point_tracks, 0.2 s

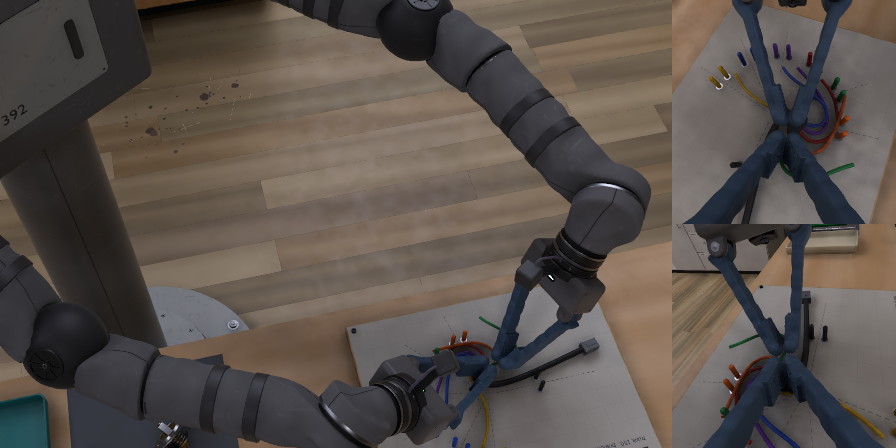R 188 191 1232, 71 -13 69, 57 68 -46, 0. L 223 172 1241, -40 78 48, -49 -62 62, 0. Camera 1160, -1 -55 -83
0: (420.1, 394.1, 1.149)
1: (475.5, 365.1, 1.237)
2: (485.4, 376.7, 1.228)
10: (553.3, 286.1, 1.184)
11: (502.1, 350.2, 1.247)
12: (511.2, 361.0, 1.235)

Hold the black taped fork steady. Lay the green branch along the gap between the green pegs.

0: (419.6, 395.1, 1.152)
1: (474.7, 366.1, 1.240)
2: (484.7, 377.9, 1.230)
10: (551.0, 285.5, 1.187)
11: (498.5, 346.0, 1.255)
12: (508.4, 357.0, 1.244)
